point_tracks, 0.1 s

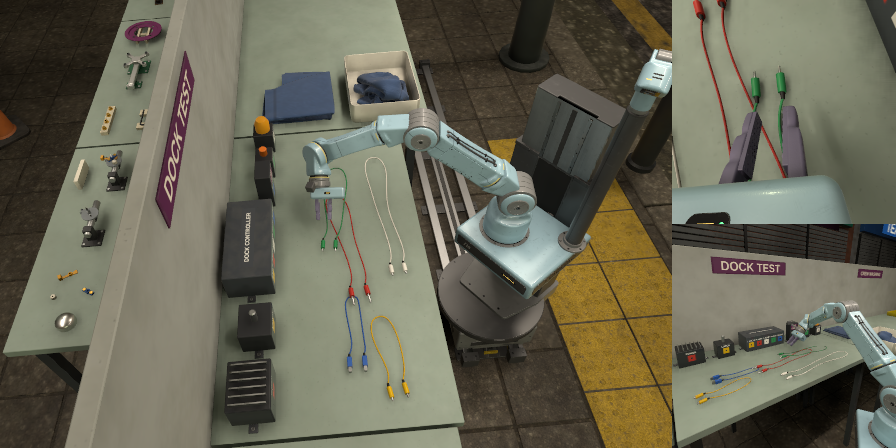R -49 -24 1611, 3 100 0, -100 3 4, 23. Base. Camera 1297, -5 -63 -77
0: (318.0, 176.4, 1.611)
1: (326.1, 215.0, 1.610)
2: (312.1, 215.3, 1.612)
base: (0.000, 0.000, 0.000)

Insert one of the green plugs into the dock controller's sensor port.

0: (318.2, 181.4, 1.617)
1: (326.3, 219.9, 1.616)
2: (312.3, 220.3, 1.618)
